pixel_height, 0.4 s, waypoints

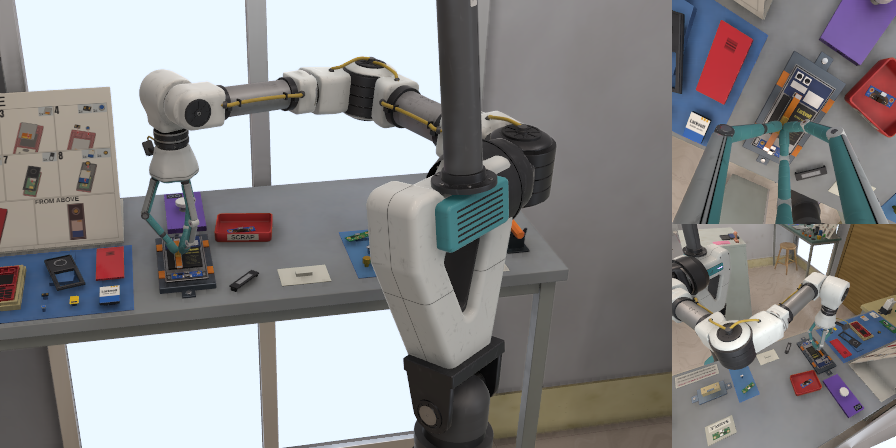R -279 855 1539, 0 100 0, 98 0 20, 1, tips 0 -10 199, 5 3 199, -4 3 199. Base. Camera 901, 0 46 89, 100 0 0

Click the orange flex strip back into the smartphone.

R179248043500500501500t500510497i487492494m513492494 B500500500
